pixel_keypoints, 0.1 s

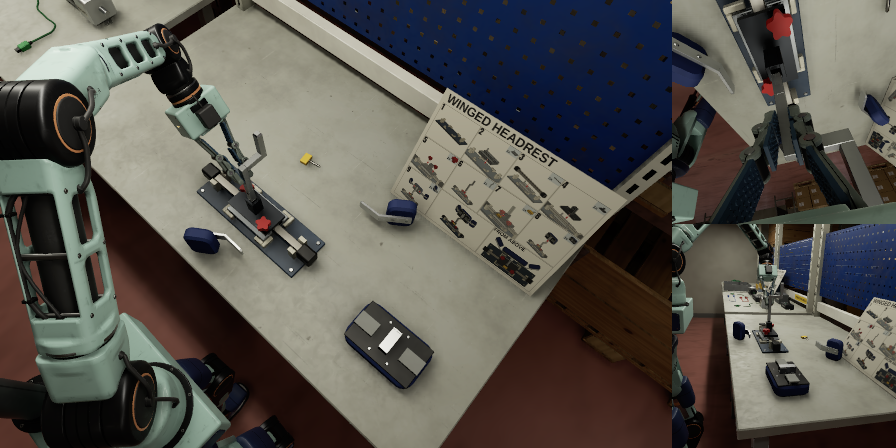R -205 -111 919, 40 69 61, 67 -67 32, 13. Base. Camera 1830, 0 -44 -90

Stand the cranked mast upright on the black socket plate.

R372354505401428507408419502 B500500500
